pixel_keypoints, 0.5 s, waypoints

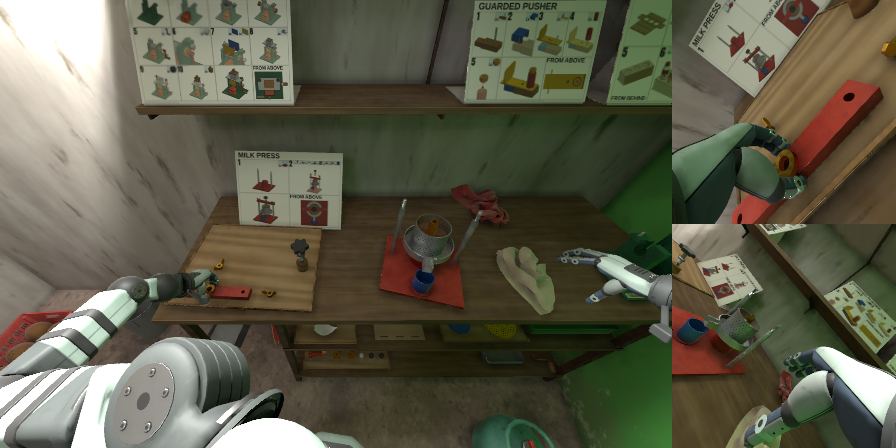R 542 123 548, -15 39 91, -31 -89 34, 81, tips 13 -10 103, 18 89 104, 3 90 105, -11 90 102. L -397 211 769, 0 72 70, -4 69 -72, 30, tips 13 -18 104, 20 -61 105, 5 -61 105, -8 -34 51. Base. Head 37 44. Camera 710, 0 -72 -69

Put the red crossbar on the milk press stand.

R807561499752613499724548499t500500500 L355551464369595475374580462t502478493i499513497m500512496r500500497 B500500500
